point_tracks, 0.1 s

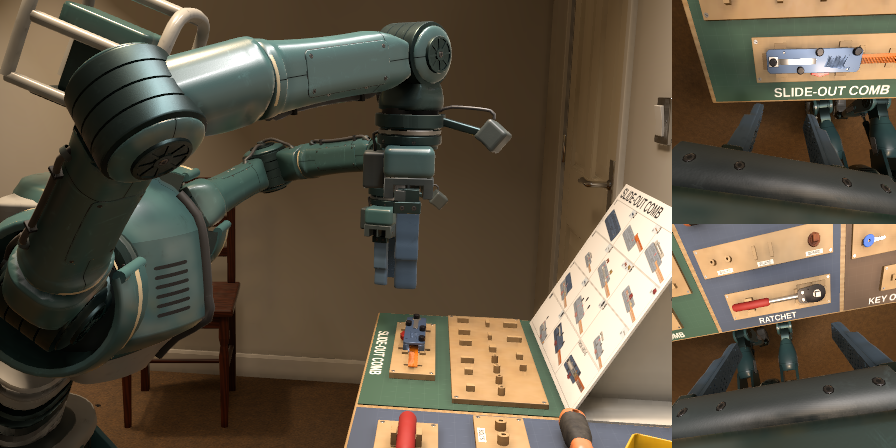R 71 39 821, -2 98 17, -8 17 -98, 110. L 87 86 1374, -2 98 17, -37 16 -92, 50. Base. Camera 432, 2 -98 -18
0: (408.1, 143.9, 0.801)
1: (403.6, 248.2, 0.885)
2: (404.5, 276.2, 0.758)
10: (387.5, 203.7, 1.353)
11: (379.0, 277.3, 1.342)
12: (391.9, 268.6, 1.406)
base: (0.000, 0.000, 0.000)

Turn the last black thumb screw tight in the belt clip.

done
